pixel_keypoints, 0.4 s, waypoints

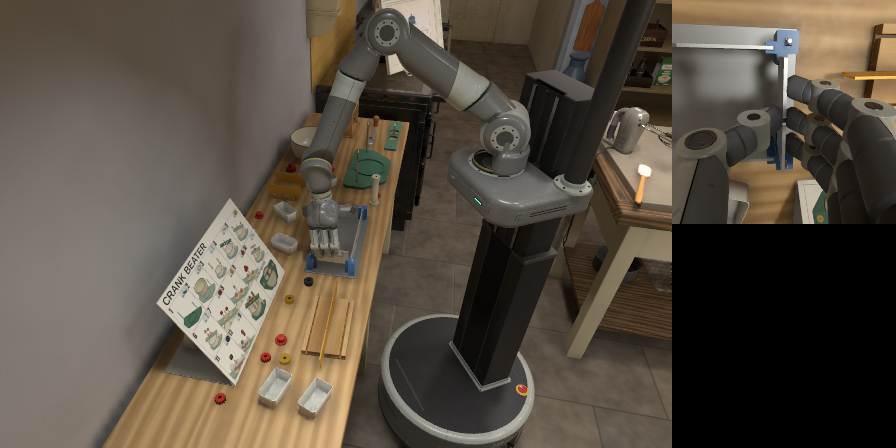R -17 79 1452, 14 87 48, -20 50 -84, 0, tips 0 -12 175, 30 8 178, 0 9 178, -30 9 178. Base. Camera 1036, 1 -79 -61

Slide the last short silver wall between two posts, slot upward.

R488498513t500518491i500490496m500491496r500490496 B500500500
